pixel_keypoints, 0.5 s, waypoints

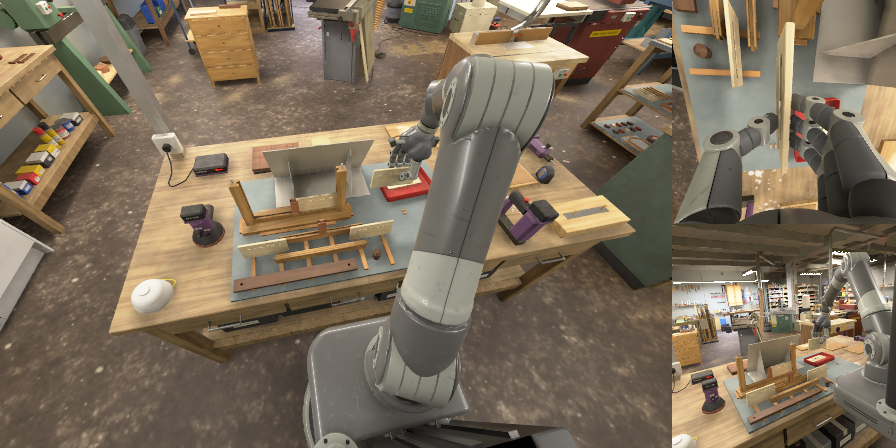R 229 -182 886, -18 52 84, -18 -85 49, 9, tips 0 -18 175, 30 13 178, 0 14 178, -30 14 178. Base. Head -11 53. Camera 847, 0 -60 -80

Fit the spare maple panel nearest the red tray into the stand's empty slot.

R551361420537409429535403425t500519492i500489496m500491497r500491497 B500500500
